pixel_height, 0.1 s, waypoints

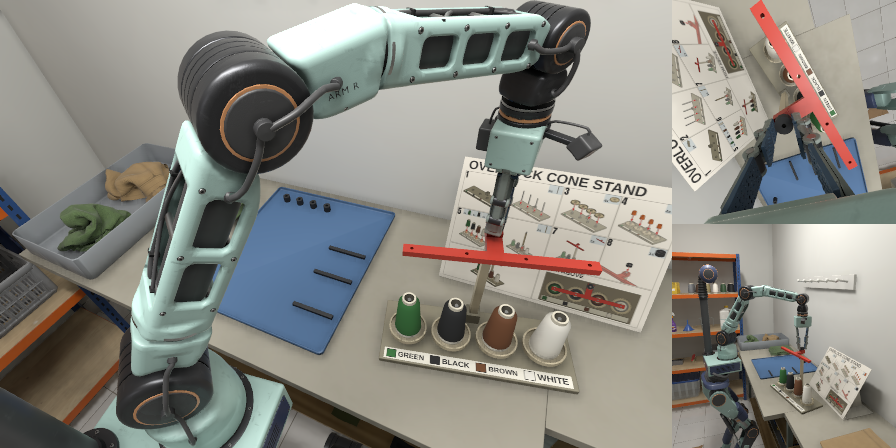R 223 436 448, 1 100 0, -52 1 -85, 27. Base. Camera 757, -8 68 73, 99 11 0

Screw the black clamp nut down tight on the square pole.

R497216322501593500474 B500500500
